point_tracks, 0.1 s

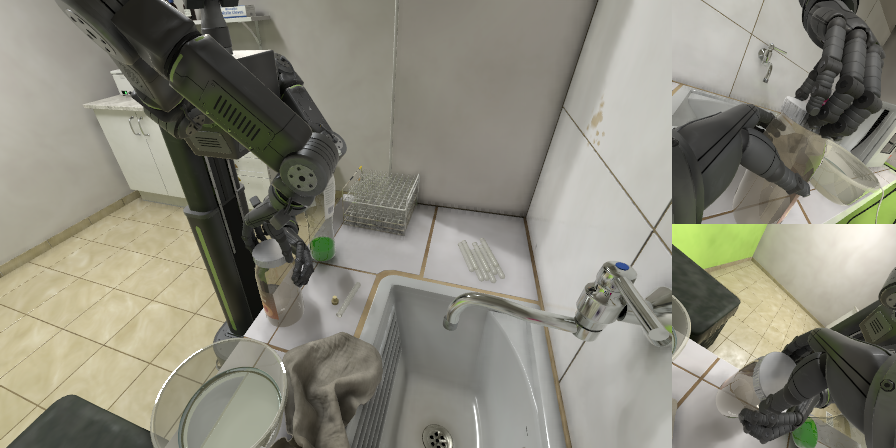R -119 49 568, 5 82 57, -90 -21 38, 60, tips 12 -1 105, 18 71 105, 4 72 106, -11 66 102, -23 69 92. L -108 96 601, -31 76 -57, -89 -1 46, 72, tips 11 6 104, 17 -80 106, 4 -77 105, -11 -75 102, -23 -76 91. Camera 1396, -6 -83 -56
0: (255.4, 191.3, 0.499)
1: (287.2, 255.7, 0.552)
2: (250.6, 245.0, 0.583)
3: (0.012, -0.001, 0.105)
4: (0.018, 0.071, 0.105)
5: (0.004, 0.072, 0.106)
6: (-0.011, 0.066, 0.102)
7: (-0.023, 0.069, 0.092)
10: (301.3, 225.1, 0.669)
11: (259.2, 271.8, 0.622)
12: (298.3, 275.9, 0.580)
13: (0.011, 0.006, 0.104)
14: (0.017, -0.080, 0.106)
15: (0.004, -0.077, 0.105)
16: (-0.011, -0.075, 0.102)
17: (-0.023, -0.076, 0.091)

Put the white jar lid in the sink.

0: (255.5, 191.5, 0.498)
1: (286.9, 248.7, 0.568)
2: (250.7, 252.5, 0.565)
3: (0.014, 0.049, 0.097)
4: (0.017, 0.042, 0.099)
5: (0.005, 0.053, 0.102)
6: (-0.010, 0.059, 0.101)
10: (301.5, 225.2, 0.669)
11: (262.1, 272.1, 0.619)
12: (295.0, 275.7, 0.583)
13: (0.014, -0.043, 0.100)
14: (0.017, -0.052, 0.106)
15: (0.004, -0.060, 0.103)
16: (-0.010, -0.070, 0.102)
17: (-0.023, -0.077, 0.091)
